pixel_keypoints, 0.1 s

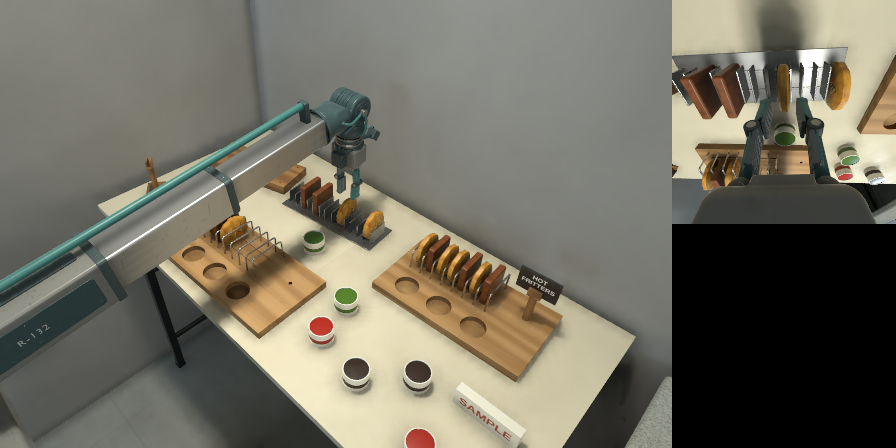R 30 -86 1247, 0 76 65, 77 41 -48, 30. Base. Camera 1636, 0 -76 -65

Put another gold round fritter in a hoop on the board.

R512397511 B500500500
